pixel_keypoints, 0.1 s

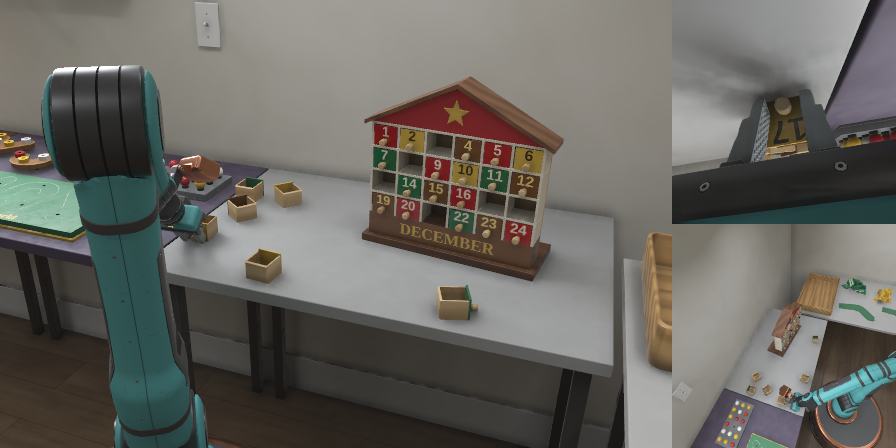R -315 28 1469, 18 42 89, -96 -13 26, 30. Base. Camera 671, 1 -90 -43

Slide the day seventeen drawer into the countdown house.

R335482500363518502351516498 B500500500
